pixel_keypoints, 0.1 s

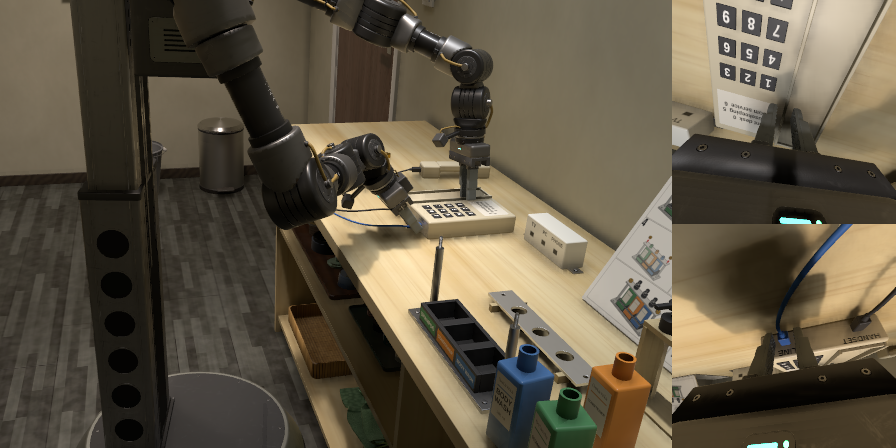R 167 0 1512, 55 68 48, -28 -39 88, 27. L 303 -70 1605, 2 96 28, -29 -26 92, 21. Base. Camera 615, 5 -92 -40

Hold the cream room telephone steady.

R546436498 L631373500625446502635453498 B500500500
